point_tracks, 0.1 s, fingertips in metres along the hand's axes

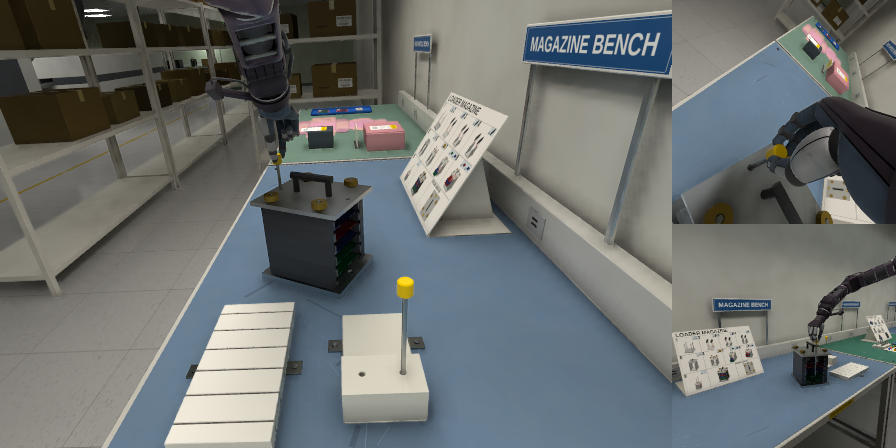R -111 -128 706, 5 89 46, 1 -46 89, 10, tips 15 32 103, 19 55 105, 3 53 103, -8 34 55, -18 33 50. Base. Camera 415, -6 -90 -43
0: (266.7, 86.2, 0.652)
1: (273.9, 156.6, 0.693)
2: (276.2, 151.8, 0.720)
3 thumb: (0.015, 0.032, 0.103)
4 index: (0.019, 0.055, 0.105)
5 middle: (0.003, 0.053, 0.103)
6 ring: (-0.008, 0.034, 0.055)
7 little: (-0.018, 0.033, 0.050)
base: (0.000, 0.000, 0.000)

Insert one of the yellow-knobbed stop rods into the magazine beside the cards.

0: (268.7, 101.6, 0.662)
1: (276.1, 169.1, 0.709)
2: (277.6, 165.6, 0.726)
3 thumb: (0.014, 0.046, 0.097)
4 index: (0.019, 0.048, 0.103)
5 middle: (0.003, 0.046, 0.100)
6 ring: (-0.009, 0.034, 0.055)
